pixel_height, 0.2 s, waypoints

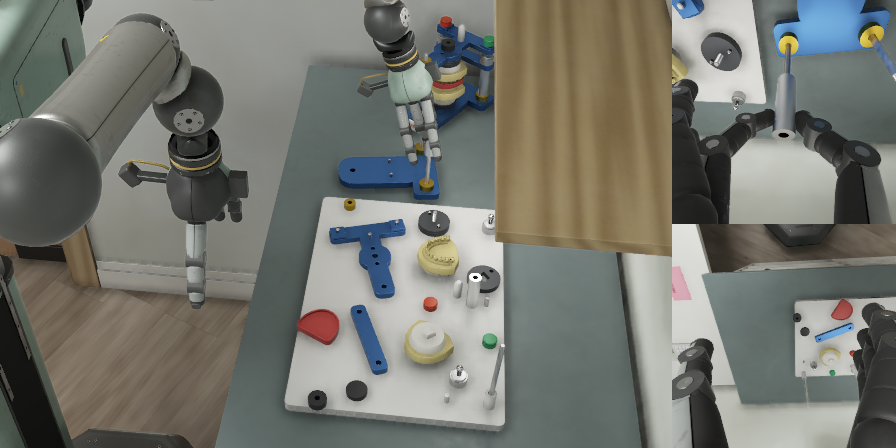R -163 844 823, 0 100 0, 9 0 100, 126, tips 0 -75 145, 23 74 147, 0 74 147, -23 74 147. L 169 1061 1344, 37 93 -9, 19 2 98, 13, tips 0 17 144, 23 -79 145, 0 -14 146, -23 -87 141. Base. Camera 1223, 0 70 72, 100 0 0

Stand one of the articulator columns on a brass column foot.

R207250379500500500500 L428131155500500500487t500485493i500500500m500522489r500499500 B500500500
